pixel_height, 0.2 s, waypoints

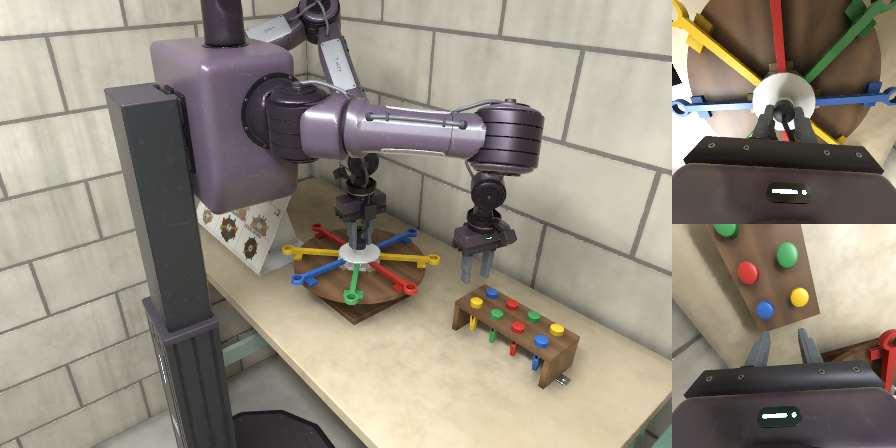R 304 622 915, 0 100 1, -92 0 -38, 40. L 51 590 1012, 0 100 0, 88 0 47, 29. Base. Camera 743, 0 47 88, 100 1 0

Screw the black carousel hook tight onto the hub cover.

R474273121500499500500 L359240153500552500471 B500500500
